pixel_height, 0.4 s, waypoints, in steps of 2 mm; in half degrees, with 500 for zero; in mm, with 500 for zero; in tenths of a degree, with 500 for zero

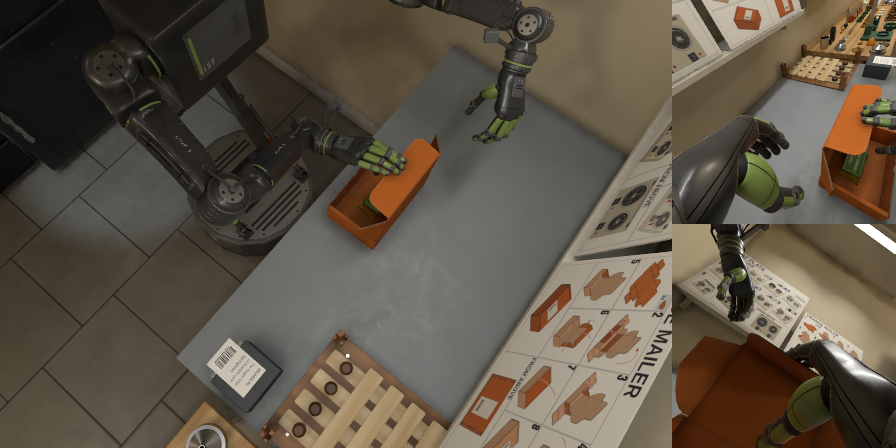R 151 991 477, 79 46 -42, 40 -89 -22, 96, tips 15 -12 123, 21 108 123, 4 108 125, -12 107 121, -29 107 101. L 339 900 545, -42 90 -7, -22 -3 97, 52, tips 15 -13 125, 21 -80 126, 4 -80 125, -13 -81 122, -27 -83 109. Base. Camera 1982, 3 95 32, 100 -3 0

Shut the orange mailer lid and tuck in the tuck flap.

R383175469501500501499t500500500i500483504m500496501r500500501l501498501 L475122541500500500499t500500500i500500500m500500500r500500500 B500500500
